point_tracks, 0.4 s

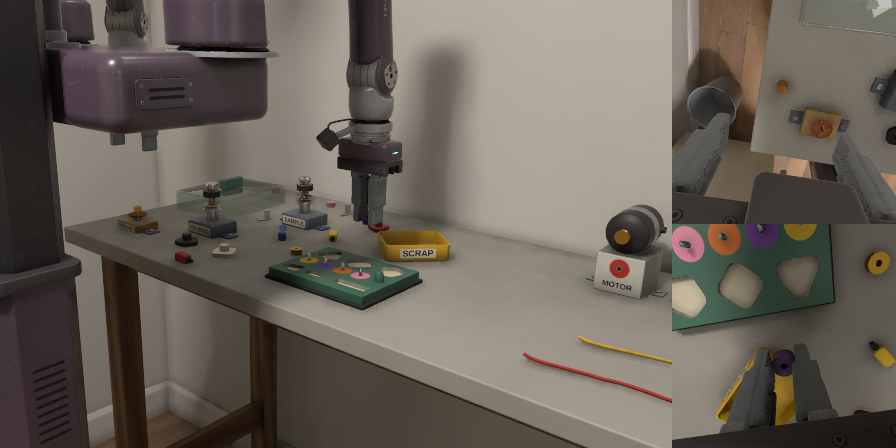R 53 -15 1092, -1 96 28, -77 -19 61, 19. L -394 -160 1302, -2 97 26, 78 18 -60, 94. Base. Camera 356, 2 -96 -27
0: (369.2, 140.4, 1.059)
1: (377.0, 215.8, 1.080)
2: (357.6, 211.4, 1.104)
10: (128.7, 77.6, 1.271)
11: (150.1, 143.8, 1.268)
12: (115.3, 137.6, 1.336)
base: (0.000, 0.000, 0.000)

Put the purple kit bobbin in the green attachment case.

0: (333.1, 147.4, 0.991)
1: (336.9, 226.6, 1.017)
2: (326.7, 224.1, 1.029)
10: (128.6, 77.5, 1.271)
11: (150.1, 143.8, 1.268)
12: (115.2, 137.6, 1.336)
